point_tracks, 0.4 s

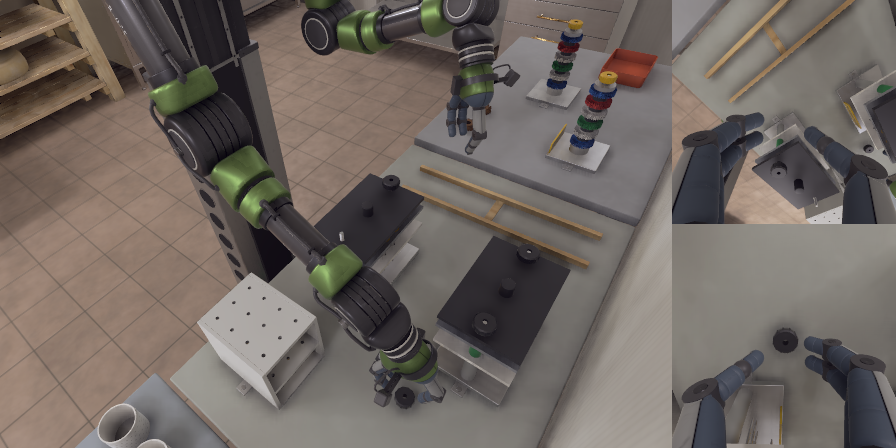R 122 283 726, 9 68 73, -85 -33 41, 44, tips 0 -31 146, 12 30 147, -12 30 146. L 255 -172 835, 5 69 72, 17 71 -69, 44, tips 0 31 145, 12 -30 146, -12 -30 147. Base. Camera 800, -9 -68 -73
0: (407.8, 355.8, 0.638)
1: (422.6, 396.1, 0.713)
2: (388.7, 377.8, 0.739)
3: (0.000, -0.031, 0.146)
4: (0.012, 0.030, 0.147)
5: (-0.012, 0.030, 0.146)
10: (474.5, 80.3, 0.749)
11: (469.2, 146.0, 0.813)
12: (457.0, 127.9, 0.857)
13: (0.000, 0.031, 0.145)
14: (0.012, -0.030, 0.146)
15: (-0.012, -0.030, 0.147)
base: (0.000, 0.000, 0.000)

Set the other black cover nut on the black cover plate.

0: (408.2, 360.5, 0.650)
1: (422.8, 399.6, 0.725)
2: (389.2, 381.3, 0.751)
3: (0.000, -0.032, 0.146)
10: (473.6, 79.8, 0.749)
11: (468.5, 145.6, 0.814)
12: (456.4, 127.6, 0.858)
15: (-0.012, -0.030, 0.146)
